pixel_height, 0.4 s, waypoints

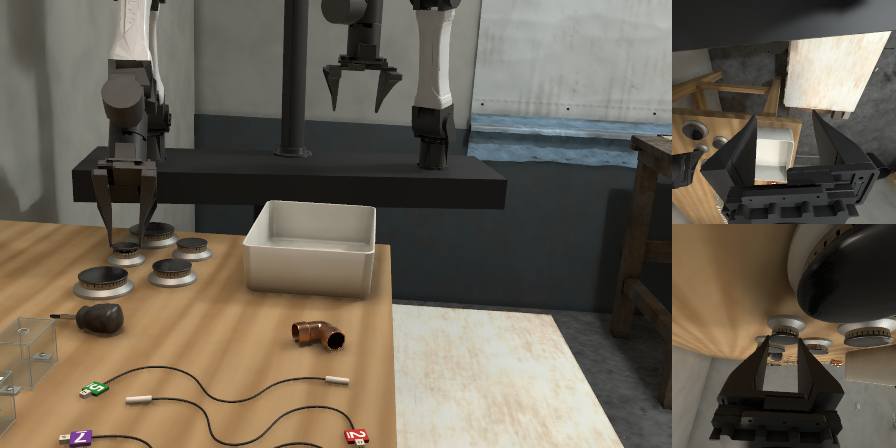R -300 351 1039, 12 73 -67, 98 3 21, 39. L 44 173 1334, -1 100 -2, 99 2 12, 75. Camera 384, 1 29 96, 100 -5 0

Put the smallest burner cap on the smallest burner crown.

R125240030498499499490 L355105210
